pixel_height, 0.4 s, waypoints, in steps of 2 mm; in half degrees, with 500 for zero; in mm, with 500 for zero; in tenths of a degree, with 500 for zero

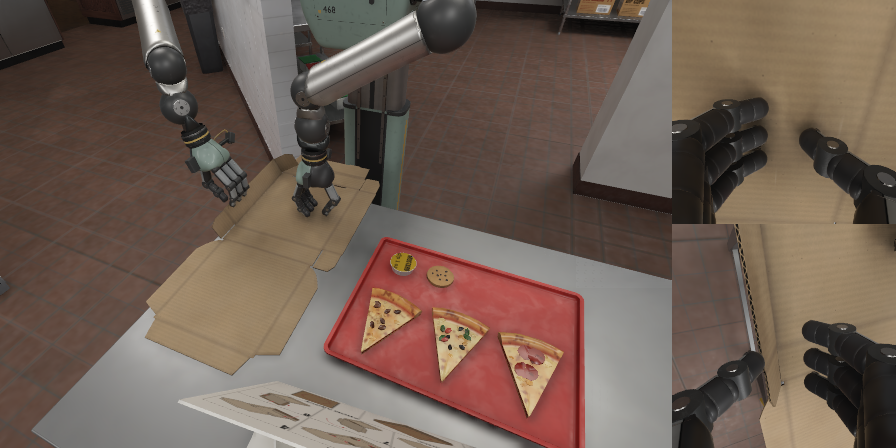R -278 570 744, 30 95 -14, 86 -33 -39, 29, tips 0 -24 145, 23 22 147, 0 23 147, -23 23 146. L -63 627 756, 0 100 -1, 92 0 -40, 23, tips 0 21 143, 23 -20 145, 0 -20 145, -23 -20 145. Base. Camera 1526, -2 67 74, 100 3 0

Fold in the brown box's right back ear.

R224221462500500502501t500499500i500500500m500500500r500500500 L318210444501500500505t500503502i500498501m500498501r500498501 B500500500
